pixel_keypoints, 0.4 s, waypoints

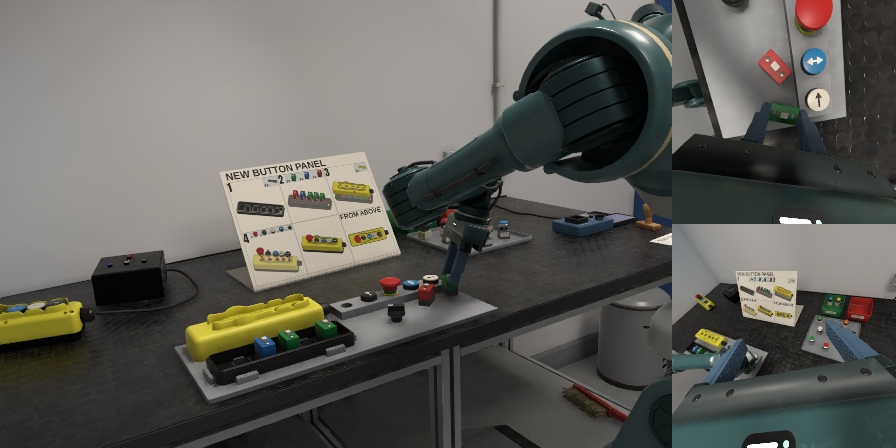R 455 -312 1231, -75 37 55, 50 -23 84, 110. L 236 106 1186, -26 95 20, -12 -23 96, 37. Base. Camera 459, -7 -97 -24

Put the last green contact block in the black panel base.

R766237500 L611467469591548464599558472 B500500500
